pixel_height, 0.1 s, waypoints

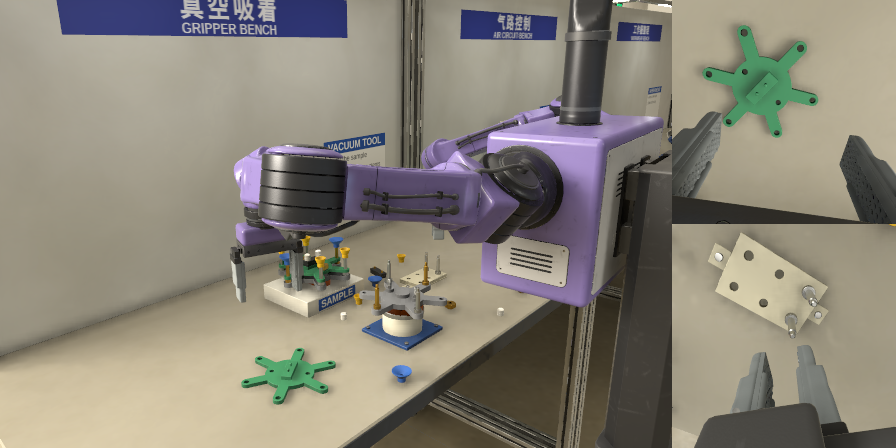R 263 452 1404, 0 100 -1, 7 1 100, 23. L -131 387 908, 0 100 0, -91 0 -42, 94. Base. Camera 585, -1 29 96, 100 3 0

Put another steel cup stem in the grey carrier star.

R438246091501504500500 L268287197500498500500 B500500501
